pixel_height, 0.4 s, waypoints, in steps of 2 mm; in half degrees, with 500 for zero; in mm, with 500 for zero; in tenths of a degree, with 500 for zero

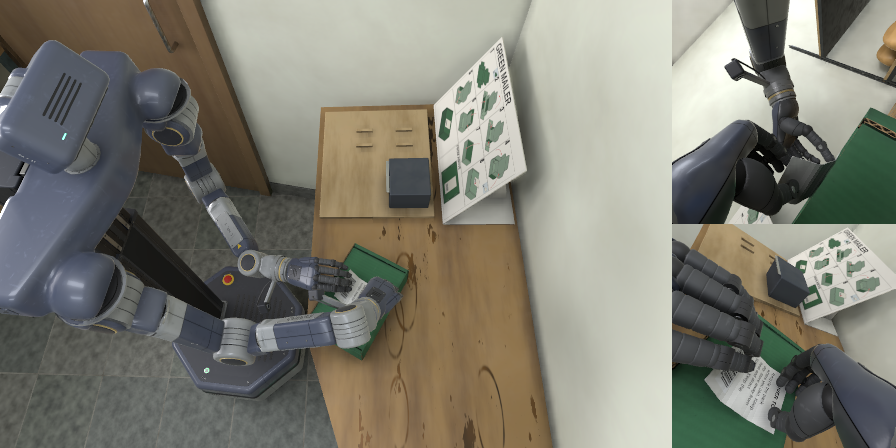R 8 1077 339, 1 100 2, 52 -2 86, 26, tips 15 27 124, 21 68 125, 4 67 125, -12 68 121, -28 70 109. L -63 1053 375, 93 36 -5, -32 86 41, 17, tips 16 -31 124, 20 -63 125, 5 -62 125, -12 -62 121, -28 -64 109. Base. Camera 2022, -7 89 46, 100 8 0

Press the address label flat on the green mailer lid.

R373303470501500500501t499499501i500500500m500500500r500501500l500500500 L338281485500500500506t499504501i500500500m500499501r499499500l500499500 B500500500
